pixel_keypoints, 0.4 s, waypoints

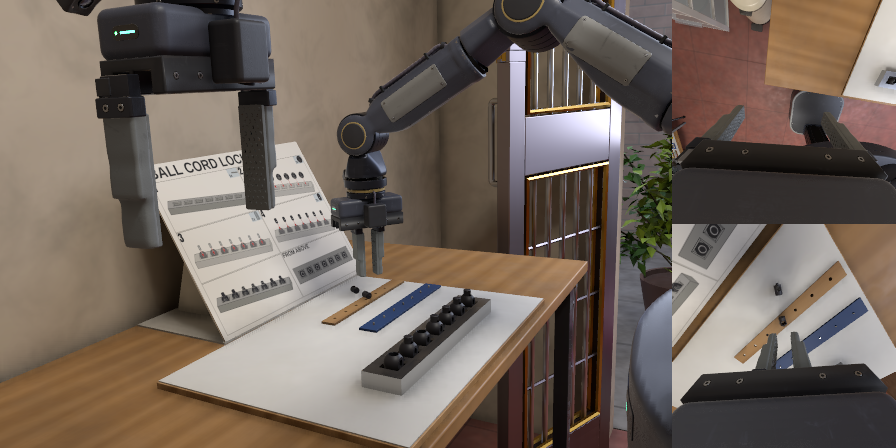R 56 73 1101, 5 98 20, 94 -12 33, 19. L -83 -11 425, 5 98 20, 45 -20 87, 110. Camera 369, -5 -98 -20

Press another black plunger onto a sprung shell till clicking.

R526471513518577514539573513 L355186500
